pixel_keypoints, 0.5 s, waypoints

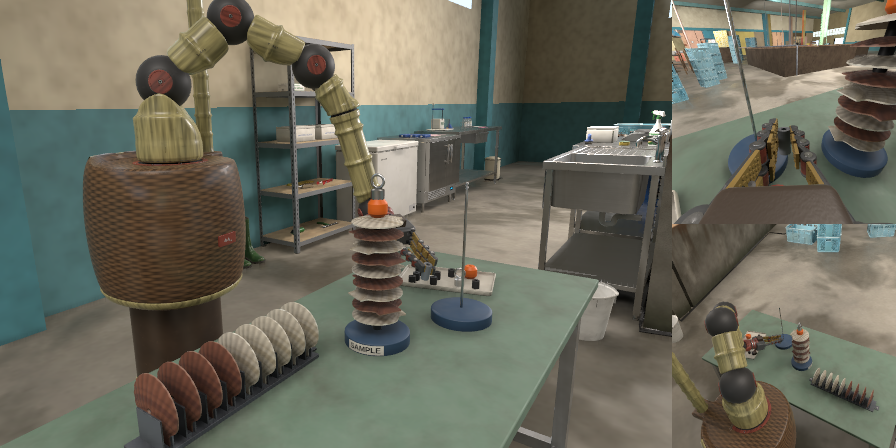R 210 94 1144, 38 49 -78, -92 10 -38, 18. Base. Camera 490, -2 -97 -24

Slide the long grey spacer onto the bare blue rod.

R580521493611559491600561493 B500500500
